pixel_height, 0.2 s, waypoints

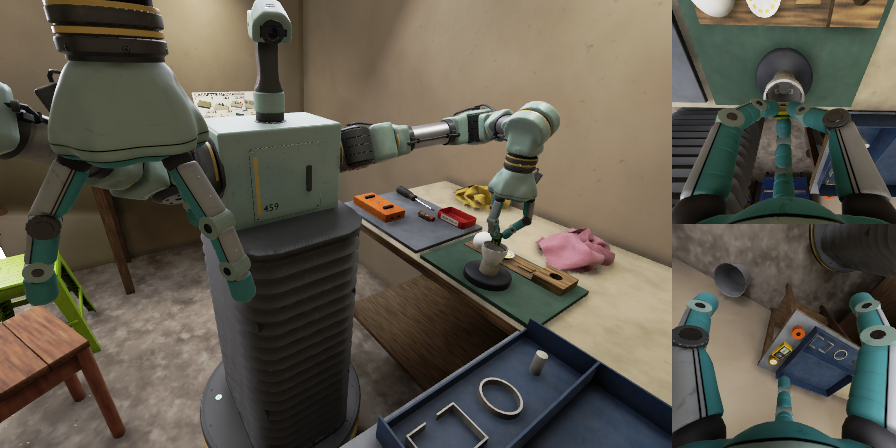R -139 155 234, 0 100 0, 83 0 55, 142, tips 0 -82 147, 71 41 147, -71 41 147. L 390 346 662, 0 100 0, 89 0 -45, 11, tips 0 12 147, 13 -7 146, -11 -7 147. Base. Camera 489, 1 46 89, 100 -3 0

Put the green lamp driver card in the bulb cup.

R165255334500500500500 L497238121500503500489t500495498i494503497m506504497 B501500500
